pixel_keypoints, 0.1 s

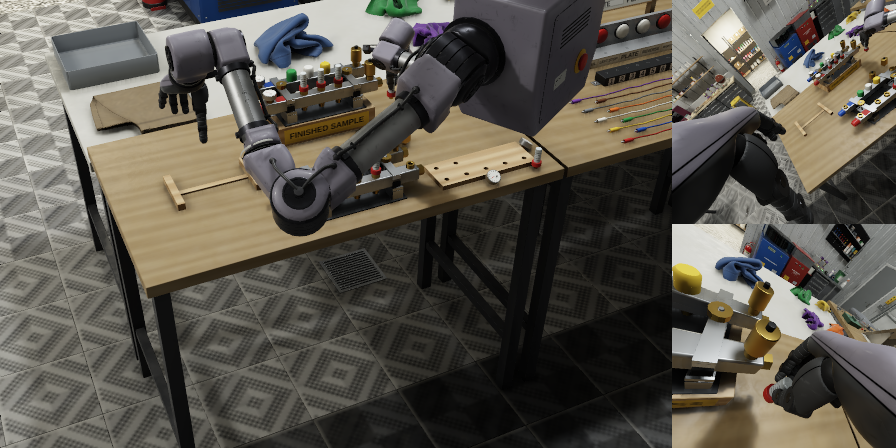R 155 -398 2483, 0 79 61, 10 -61 79, 8, tips 15 36 124, 21 59 125, 5 59 125, -11 40 58, -27 38 54. L -267 -196 1687, 1 79 61, 33 58 -75, 96, tips 15 12 123, 26 -105 124, 5 -106 125, -16 -106 122, -40 -102 103. Base. Camera 1335, -1 -79 -61

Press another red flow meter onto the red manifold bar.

R555212491553273492554268490t502519493i499489496m500490495r500501499l500501499 Lt500500500 B500500500
